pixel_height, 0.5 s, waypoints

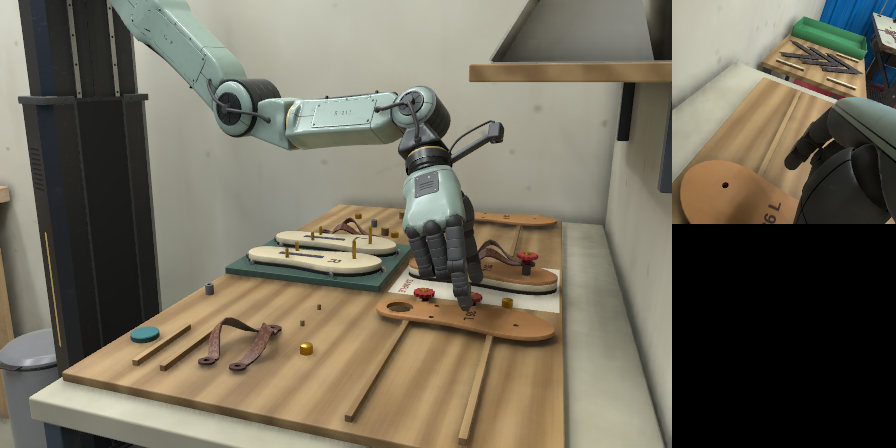R 175 272 740, 32 94 -12, -35 0 -94, 54, tips 20 6 148, 19 106 150, 8 52 90, -14 48 80. Base. Camera 343, 0 25 97, 100 0 0

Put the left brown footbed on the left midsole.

R468307037500500500501t500500500i500500500m500501500r500500500 B500500500
